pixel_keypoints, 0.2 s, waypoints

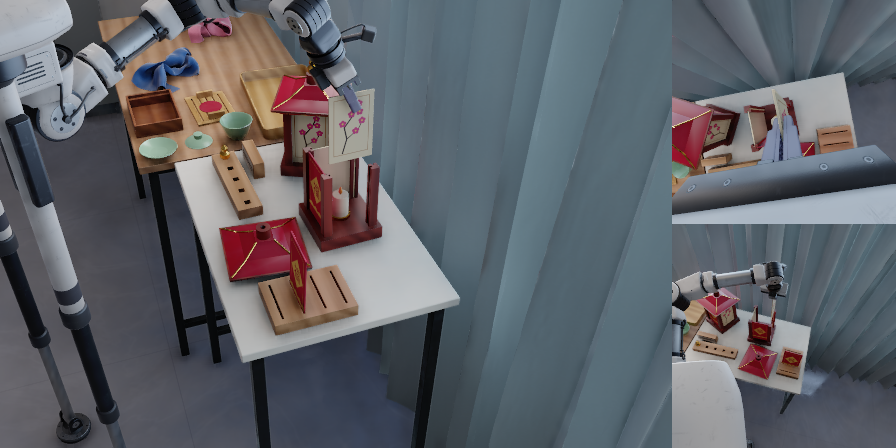R 35 -236 1454, 38 61 70, 38 59 -72, 2. Camera 1090, 1 -77 -63

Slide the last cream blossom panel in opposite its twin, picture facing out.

R494260506515325504519331507
